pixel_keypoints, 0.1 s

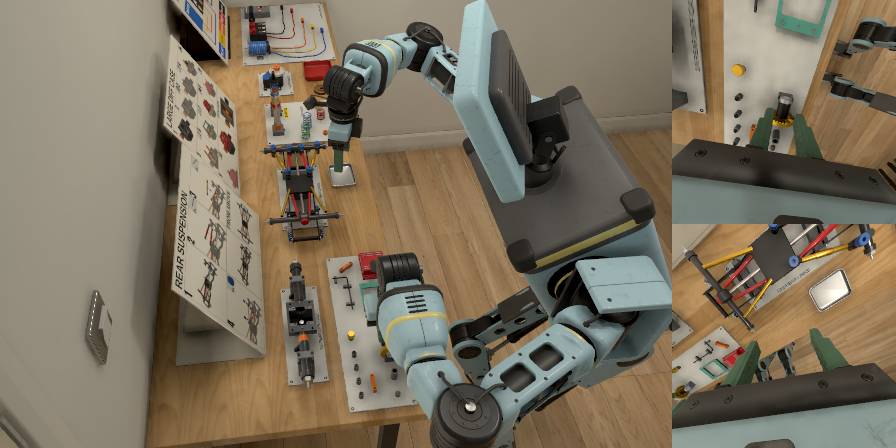R 15 -165 1488, -1 68 73, 21 -71 67, 70. L 114 231 1269, 0 68 73, 99 -9 9, 28. Base. Camera 1147, 0 -68 -73

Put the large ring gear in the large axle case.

R506339500 L556619509 B500500500
